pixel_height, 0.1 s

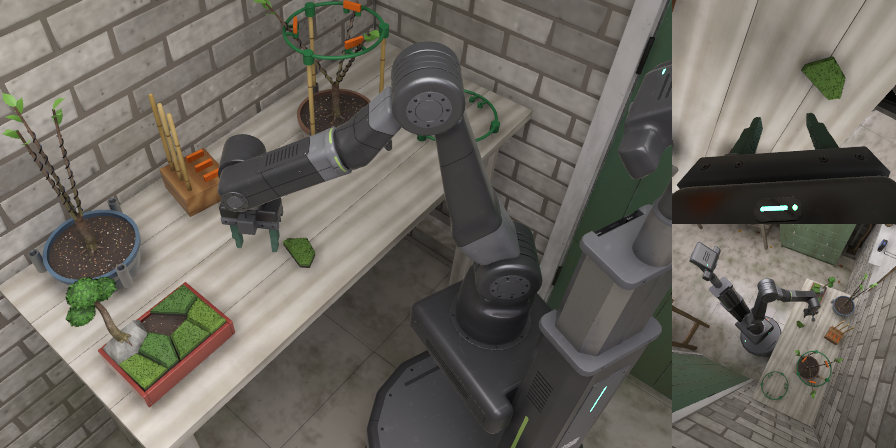R -179 983 813, 0 100 0, 99 0 -16, 62. Base. Camera 1062, -2 75 66, 100 2 0

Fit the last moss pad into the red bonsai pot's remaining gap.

R270235076500469500500
